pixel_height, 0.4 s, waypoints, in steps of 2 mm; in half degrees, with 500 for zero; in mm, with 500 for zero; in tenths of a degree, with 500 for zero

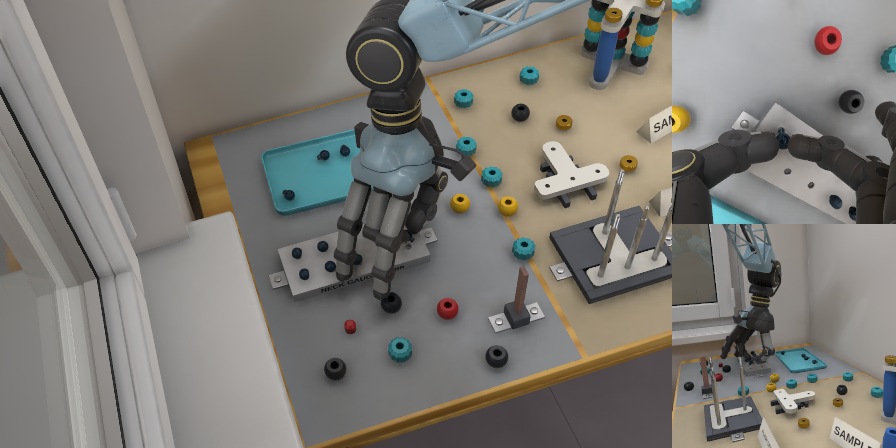R 26 893 684, 5 97 -22, -63 -14 -76, 7, tips 0 -17 158, 30 94 176, 0 14 161, -30 94 176. Base. Camera 1715, -6 78 62, 100 8 0

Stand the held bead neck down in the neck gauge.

R402235408504498502493t500511493m500484490r500500500 B500500500
